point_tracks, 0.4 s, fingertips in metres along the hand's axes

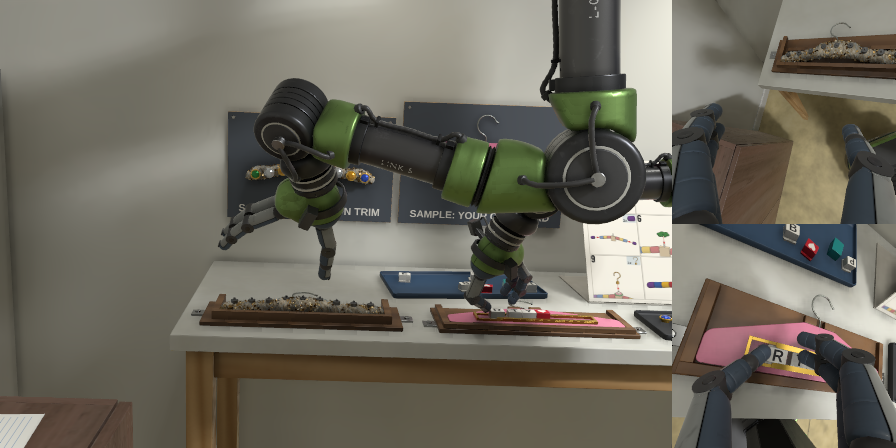R 277 128 1262, 16 68 71, 88 -42 20, 29, tips 0 -23 145, 12 23 147, -12 23 147. L -82 42 1032, -42 63 65, 90 35 25, 126, tips 0 75 145, 12 -74 147, -12 -74 147. Base. Camera 422, 4 -98 -20
0: (496.1, 252.1, 1.177)
1: (484.5, 304.1, 1.257)
2: (508.2, 291.6, 1.267)
3 thumb: (0.000, -0.023, 0.145)
4 index: (0.012, 0.023, 0.147)
5 middle: (-0.012, 0.023, 0.147)
10: (310.8, 196.9, 0.953)
11: (323.9, 269.8, 1.050)
12: (227.7, 234.7, 1.014)
13 thumb: (0.000, 0.075, 0.145)
14 index: (0.012, -0.074, 0.147)
15 middle: (-0.012, -0.074, 0.147)
base: (0.000, 0.000, 0.000)

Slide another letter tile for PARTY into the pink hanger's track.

0: (513.6, 253.4, 1.178)
1: (500.9, 305.2, 1.259)
2: (524.3, 292.9, 1.268)
4 index: (0.012, 0.022, 0.146)
10: (311.3, 196.8, 0.953)
11: (324.2, 269.7, 1.050)
12: (228.1, 234.5, 1.013)
